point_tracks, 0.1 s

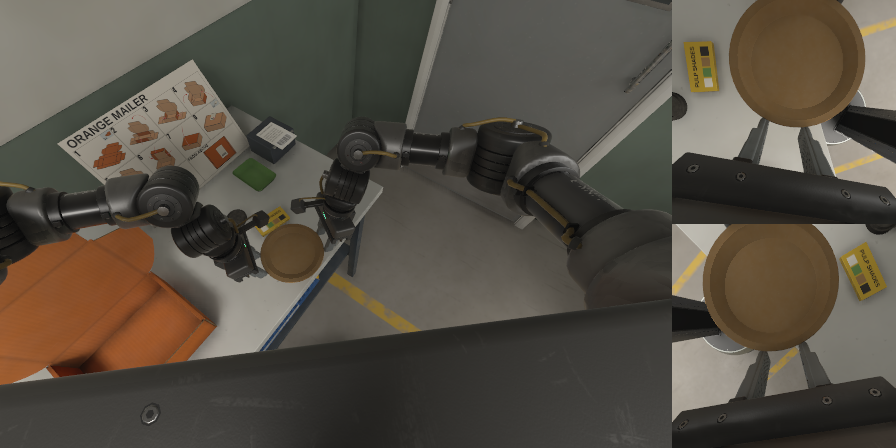R -27 37 732, -23 57 79, -39 -80 46, 39. L -182 95 699, 23 40 89, 40 79 -46, 40. Base. Head -7 60. Camera 791, 0 -50 -87
0: (335.2, 208.5, 0.637)
1: (328.5, 248.1, 0.719)
2: (319.5, 228.4, 0.746)
10: (229.4, 246.8, 0.592)
11: (260.9, 274.6, 0.685)
12: (253.7, 252.8, 0.712)
base: (0.000, 0.000, 0.000)
head: (-0.120, 1.050)

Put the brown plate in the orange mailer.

0: (334.1, 208.4, 0.637)
1: (327.2, 248.2, 0.718)
2: (318.1, 228.5, 0.745)
10: (230.5, 245.7, 0.593)
11: (262.2, 273.5, 0.686)
12: (255.1, 251.7, 0.713)
base: (-0.001, 0.000, 0.000)
head: (-0.122, 1.048)
